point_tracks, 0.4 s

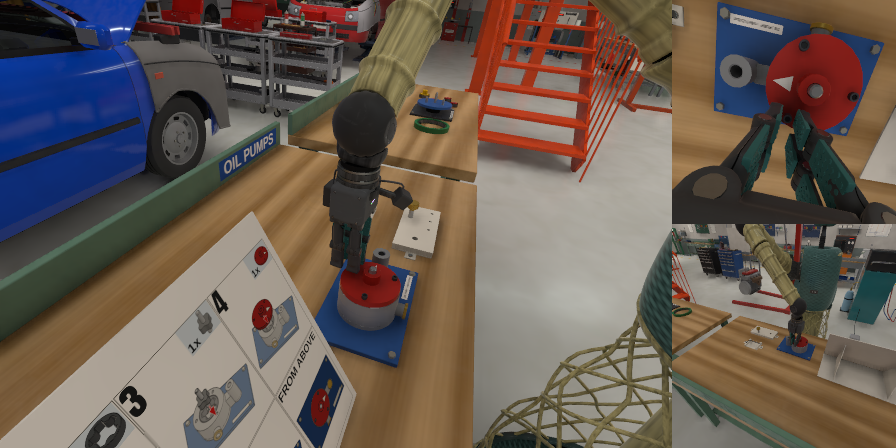R 22 55 618, -7 83 55, -40 48 -78, 16. Base. Camera 477, 8 -83 -55
0: (354.7, 194.1, 0.552)
1: (351.4, 249.3, 0.632)
2: (343.6, 260.8, 0.604)
base: (0.000, 0.000, 0.000)

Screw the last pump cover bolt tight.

0: (355.3, 197.7, 0.544)
1: (344.1, 254.5, 0.619)
2: (351.5, 263.5, 0.600)
